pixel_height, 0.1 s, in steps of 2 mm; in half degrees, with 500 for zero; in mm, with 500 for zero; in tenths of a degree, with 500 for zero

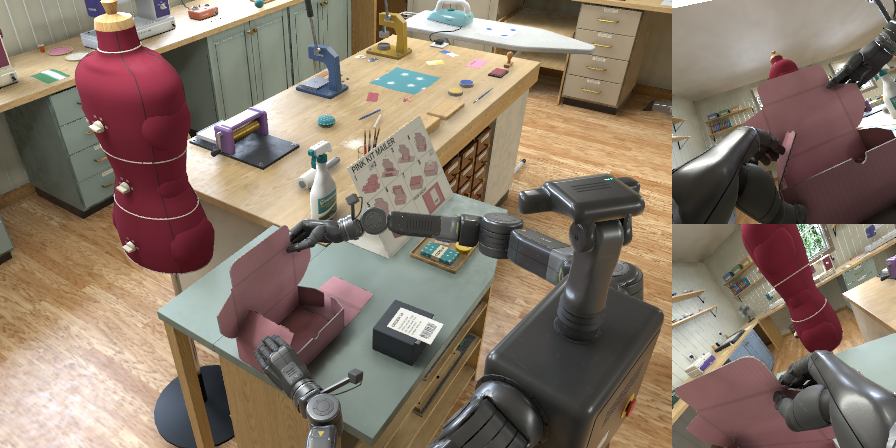R -131 878 1127, -69 36 -62, -68 -3 74, 0, tips 22 49 119, 23 60 125, 4 61 125, -12 62 122, -27 65 109. L -143 999 897, -30 62 73, 53 74 -42, 71, tips 15 -5 125, 19 -91 126, 4 -91 125, -12 -88 121, -28 -90 109. Base. Camera 1920, -1 58 82, 100 2 0

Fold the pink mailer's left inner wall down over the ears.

R290255514499500496500t498520489i497482493m500492497r500495498l500499500 L283354458472517503483t500495500i501503500m500502500r500502500l500502500 B500500500
